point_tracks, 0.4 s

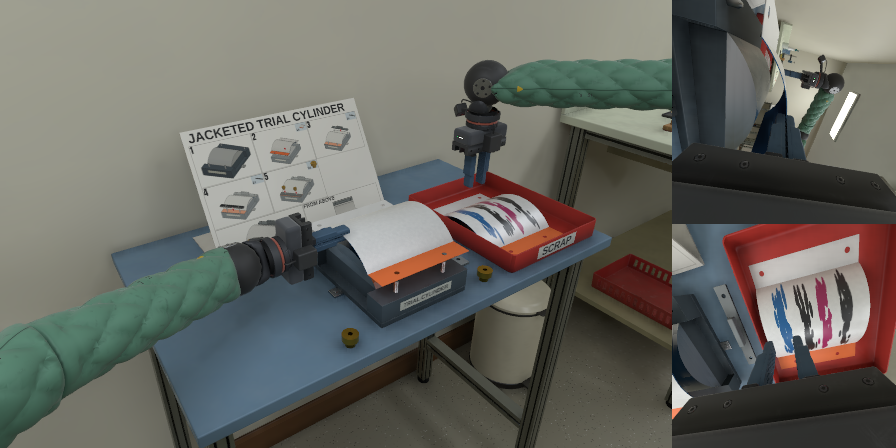R 303 -98 1116, 2 88 48, 85 -27 46, 26. L 10 17 925, 84 -27 46, -2 -87 -49, 1. Base. Camera 597, -2 -87 -49
0: (480.3, 125.2, 1.058)
1: (466.1, 180.7, 1.106)
2: (481.2, 175.9, 1.126)
10: (281.6, 252.3, 0.869)
11: (340.7, 227.3, 0.920)
12: (340.8, 237.2, 0.930)
base: (0.000, 0.000, 0.000)

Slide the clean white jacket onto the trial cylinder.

0: (477.4, 127.8, 1.056)
1: (463.3, 183.4, 1.103)
2: (478.5, 178.5, 1.124)
10: (281.4, 253.7, 0.870)
11: (340.4, 228.7, 0.921)
12: (340.5, 238.3, 0.931)
